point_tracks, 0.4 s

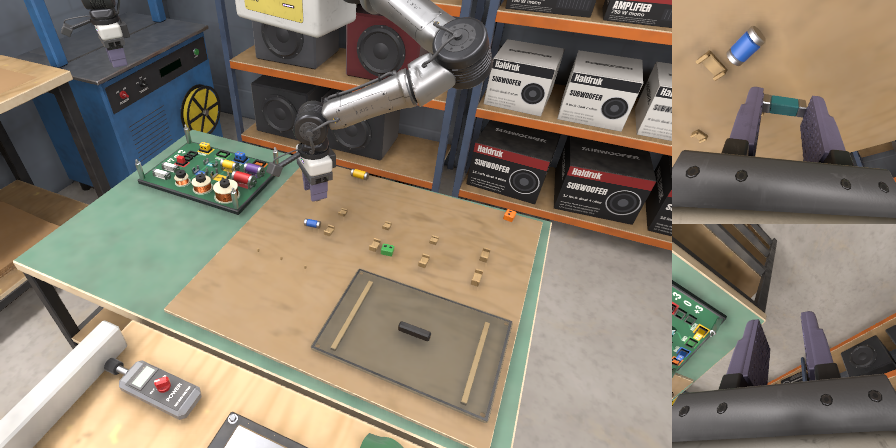R -617 -465 1323, 1 76 65, -52 -56 65, 32. L -49 -82 1102, 1 76 65, -39 -60 70, 37. Base. Camera 744, 0 -75 -66
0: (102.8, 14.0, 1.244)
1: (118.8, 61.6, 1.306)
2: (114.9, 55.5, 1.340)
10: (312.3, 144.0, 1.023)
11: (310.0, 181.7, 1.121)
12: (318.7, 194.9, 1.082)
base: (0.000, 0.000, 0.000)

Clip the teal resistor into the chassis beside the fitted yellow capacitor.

0: (102.6, 13.9, 1.245)
1: (118.6, 61.4, 1.306)
2: (114.7, 55.4, 1.340)
10: (270.7, 125.4, 1.066)
11: (273.4, 167.2, 1.151)
12: (277.7, 170.9, 1.139)
